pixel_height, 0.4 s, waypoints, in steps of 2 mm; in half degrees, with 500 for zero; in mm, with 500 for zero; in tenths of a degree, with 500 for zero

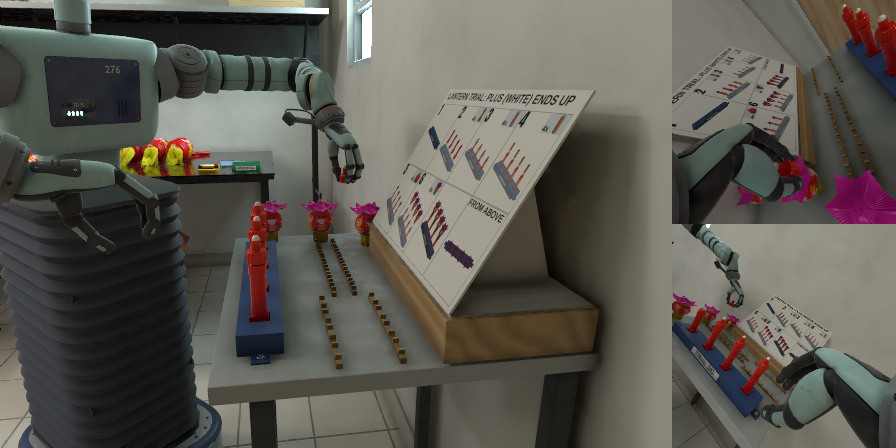R -227 150 483, 26 89 37, 86 -39 34, 30, tips 13 18 105, 18 60 105, 4 61 105. L 17 179 978, 5 100 1, -65 3 76, 18, tips 13 -24 104, 18 -53 105, 3 -55 105. Base. Camera 1107, 0 28 96, 100 0 0

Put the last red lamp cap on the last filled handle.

R125233479500500500499t500499500i500499500m500500500 L302175471500471501485t501490497i500505499m500503499 B500500500
